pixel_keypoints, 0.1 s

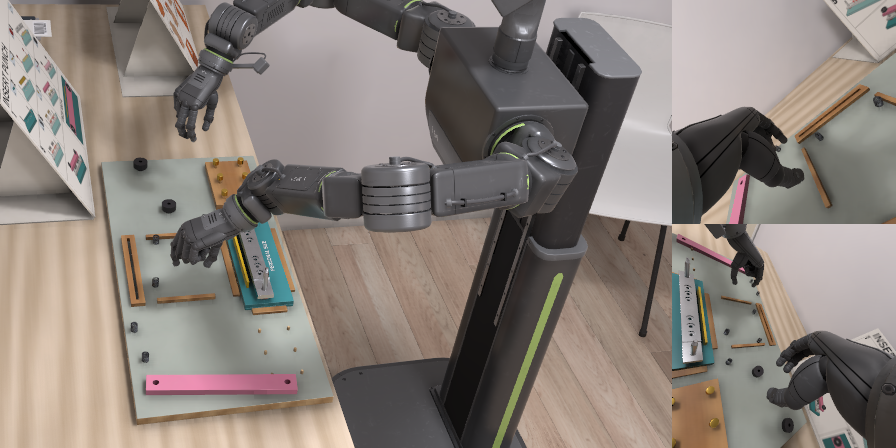R -255 -173 1825, -14 77 62, -57 45 -69, 30, tips 12 18 104, 20 60 105, 5 60 105, -9 33 55, -18 33 50. L -241 62 1653, -30 76 57, 91 6 41, 26, tips 13 -12 105, 13 -64 106, 5 -36 63, -8 -34 56, -18 -33 50. Base. Camera 1208, 14 -77 -62

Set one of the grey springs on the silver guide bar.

R365275500372350501352368499t500500500i500501501m500501500r500500500l500500500 L331512477333595478313596483t500491500i500508500m500500500r500500500l500500499
